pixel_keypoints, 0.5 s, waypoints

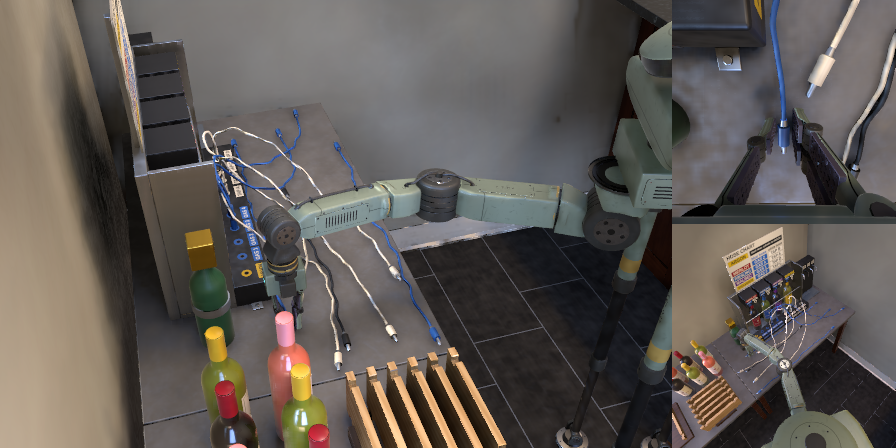R -102 205 1553, 4 81 59, 97 -18 18, 21. Base. Camera 1924, -3 -78 -62

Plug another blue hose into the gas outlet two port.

R448576500448640501456638499
